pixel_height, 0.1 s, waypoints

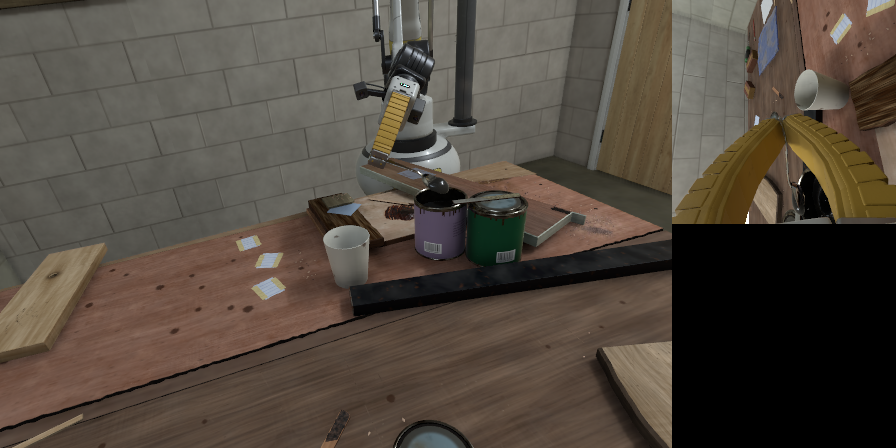R 45 214 611, -36 41 -84, -24 83 51, 0. Camera 380, -6 47 88, 99 12 0

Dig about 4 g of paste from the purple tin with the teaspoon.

R371162157500521485500
